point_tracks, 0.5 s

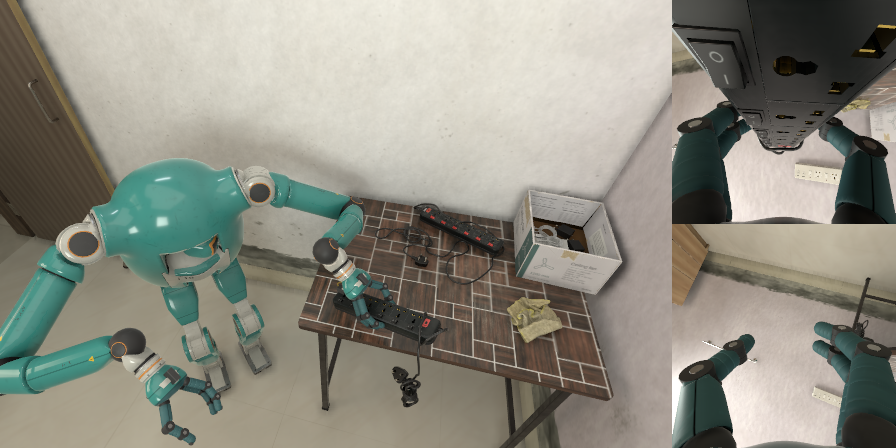R -294 433 804, 70 72 1, 32 -32 89, 66, tips 0 -42 146, 12 41 147, -12 41 147. L 132 243 995, 68 73 8, 55 -58 60, 62, tips 0 39 145, 12 -39 146, -12 -40 146. Camera 972, 0 -73 -68
0: (162.9, 381.1, 0.803)
1: (187.9, 436.5, 0.766)
2: (213.2, 405.2, 0.842)
3: (0.000, -0.042, 0.146)
4: (0.012, 0.041, 0.147)
5: (-0.012, 0.041, 0.147)
10: (353.8, 280.6, 0.985)
11: (390.4, 301.8, 1.020)
12: (376.2, 323.5, 0.970)
13: (0.000, 0.039, 0.145)
14: (0.012, -0.039, 0.146)
15: (-0.012, -0.040, 0.146)

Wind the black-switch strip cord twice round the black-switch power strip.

0: (162.8, 381.0, 0.803)
1: (187.8, 436.5, 0.766)
2: (213.1, 405.1, 0.842)
10: (346.3, 269.8, 0.933)
11: (386.1, 295.0, 0.948)
12: (372.2, 313.0, 0.909)
13: (0.000, 0.009, 0.136)
14: (0.012, -0.013, 0.141)
15: (-0.012, -0.015, 0.141)
